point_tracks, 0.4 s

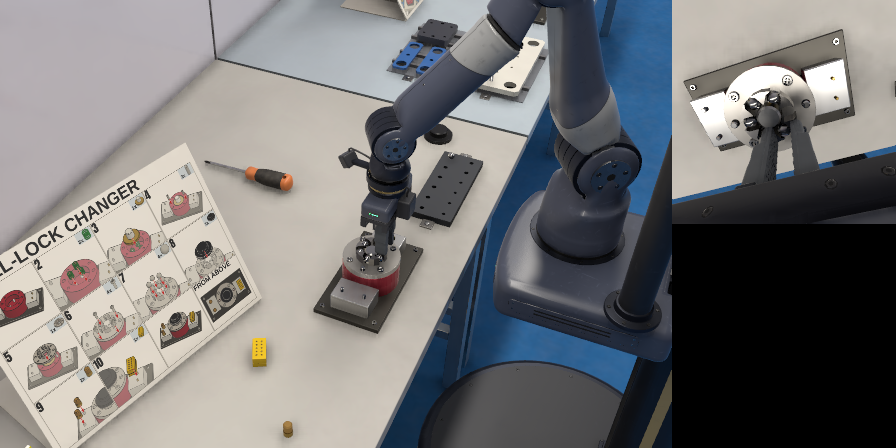R 83 31 1441, 0 75 67, 41 -60 68, 17. Base. Camera 1069, 0 -75 -66
0: (386.5, 186.7, 1.361)
1: (379.3, 248.1, 1.428)
2: (387.5, 234.7, 1.453)
base: (0.000, 0.000, 0.000)

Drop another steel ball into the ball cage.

0: (386.2, 185.3, 1.358)
1: (377.7, 248.7, 1.422)
2: (388.2, 231.5, 1.454)
